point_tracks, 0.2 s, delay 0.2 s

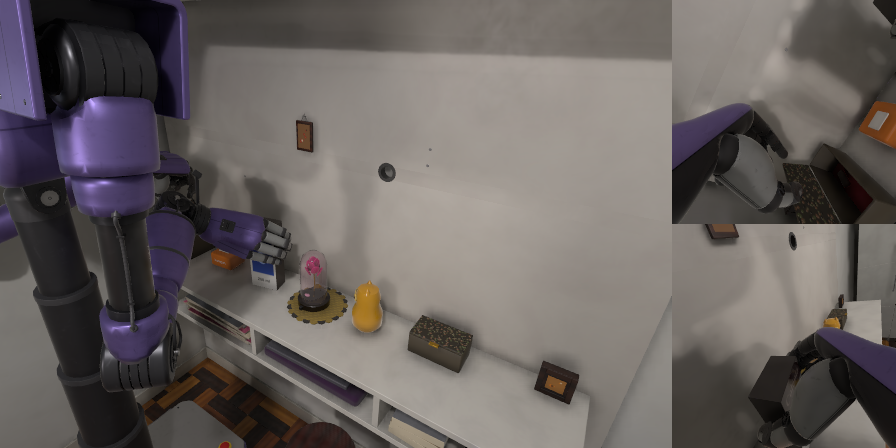R -236 44 1319, 26 27 92, 93 17 -32, 121, tips 26 8 218, 37 155 219, 7 155 219, -22 156 213, -49 160 190. L -597 -97 1487, -13 63 77, -69 49 -53, 34, tips 27 -40 218, 26 -125 220, 11 -76 129, -17 -70 116, -37 -68 105. Camera 800, 1 -90 -43
0: (248.7, 226.5, 1.208)
1: (247.5, 232.3, 1.342)
2: (283.8, 239.8, 1.297)
3: (0.026, 0.008, 0.218)
4: (0.037, 0.155, 0.219)
5: (0.007, 0.155, 0.219)
6: (-0.022, 0.156, 0.213)
7: (-0.049, 0.160, 0.190)
10: (172.7, 174.8, 1.395)
11: (172.0, 200.9, 1.472)
12: (184.9, 194.4, 1.501)
13: (0.027, -0.040, 0.218)
14: (0.026, -0.125, 0.220)
15: (0.011, -0.076, 0.129)
16: (-0.017, -0.070, 0.116)
17: (-0.037, -0.068, 0.105)

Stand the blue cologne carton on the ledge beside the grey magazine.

0: (244.6, 224.2, 1.180)
1: (241.4, 229.8, 1.315)
2: (282.6, 237.7, 1.269)
3: (0.026, 0.001, 0.218)
4: (0.037, 0.163, 0.219)
5: (0.007, 0.162, 0.219)
6: (-0.022, 0.164, 0.213)
7: (-0.049, 0.166, 0.188)
10: (172.6, 174.8, 1.395)
11: (171.9, 200.9, 1.472)
12: (184.9, 194.3, 1.501)
14: (0.026, -0.124, 0.220)
15: (0.011, -0.077, 0.129)
16: (-0.017, -0.071, 0.115)
